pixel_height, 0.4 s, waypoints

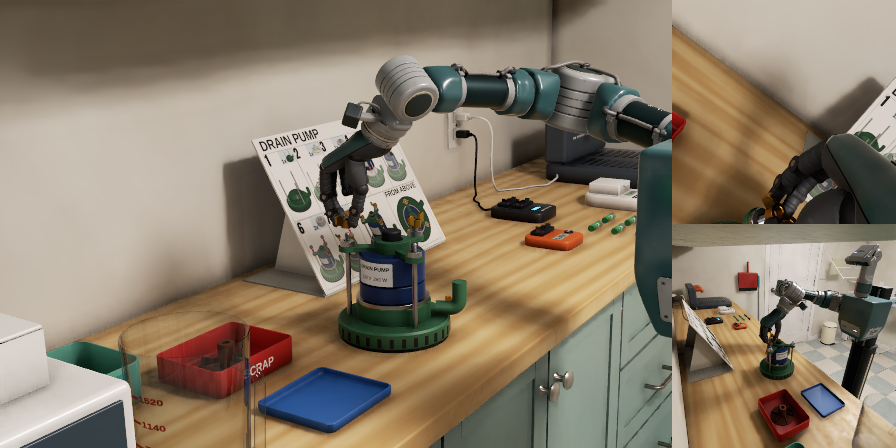R 4 339 1373, 0 100 -1, -77 1 63, 8, tips 16 35 125, 24 58 126, 6 57 125, -10 43 57, -22 42 52. Camera 523, -1 25 97, 100 3 0

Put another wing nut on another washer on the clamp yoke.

R346221177501500501492t500509498i500494499m500496498r500500500l500500500
